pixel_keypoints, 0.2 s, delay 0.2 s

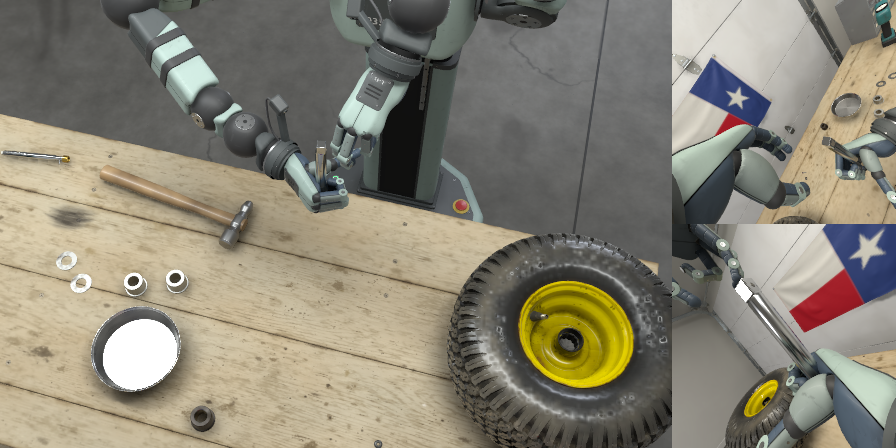R 37 -54 1140, 100 2 3, -1 88 -47, 46, tips 6 -25 96, 17 34 55, 5 34 54, -8 29 52. L 28 -105 1006, -2 49 87, 55 -72 42, 40, tips 13 -13 104, 20 -66 106, 5 -66 105, -8 -34 55. Camera 1271, -2 -48 -88

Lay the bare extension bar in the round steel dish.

R442441499522414501523474499t499499500i500500500m500503495r500504494 L484266512497333511468381510t500501500i500500500m500500500r500500500
